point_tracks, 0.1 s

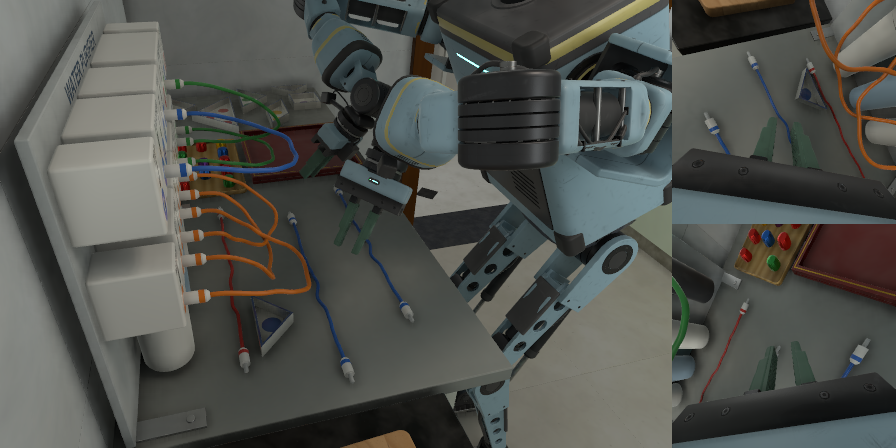R -56 -113 1089, -62 63 47, 47 -19 86, 21. L 21 30 824, -41 91 10, -88 -42 21, 21. Base. Camera 1409, 1 -83 -56
0: (344.2, 129.9, 1.032)
1: (303.8, 170.9, 1.071)
2: (313.7, 169.0, 1.106)
10: (379.1, 173.7, 0.811)
11: (336.7, 236.2, 0.828)
12: (359.3, 247.2, 0.819)
base: (0.000, 0.000, 0.000)

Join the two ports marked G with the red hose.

0: (333.6, 144.7, 1.032)
1: (294.8, 183.3, 1.082)
2: (306.7, 181.0, 1.115)
10: (366.7, 200.5, 0.814)
11: (328.7, 265.9, 0.823)
12: (352.5, 275.1, 0.819)
